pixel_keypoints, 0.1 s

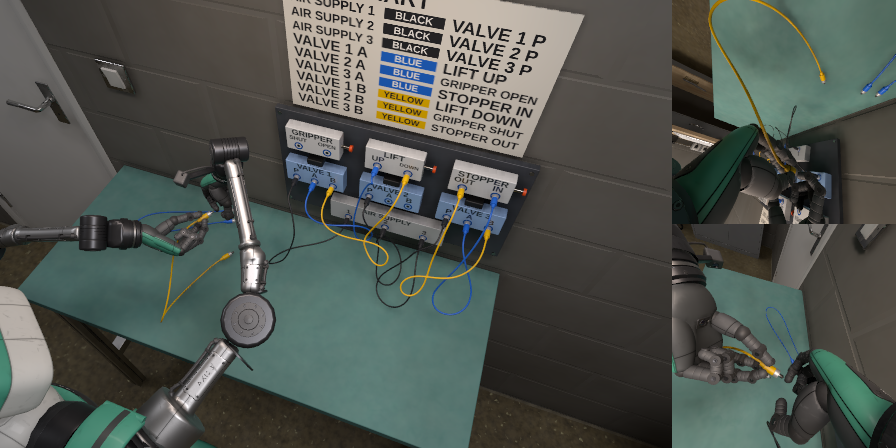R -263 -20 1090, 11 81 58, -63 -39 67, 13, tips 17 27 106, 17 67 107, 7 43 74, -10 41 66, -22 39 59. L -312 -8 1077, 71 -57 41, -42 -82 -40, 3, tips 15 -36 125, 25 -54 127, 6 -53 125, -10 -43 56, -22 -42 51. Base. Camera 1104, -1 -59 -80

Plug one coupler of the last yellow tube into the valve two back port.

R388417494405489493397479497t500500500m500500499r500500500l500500500 L304524507348474507351483504t501490497i497507497m500503498r500500500l501501500 B500500500
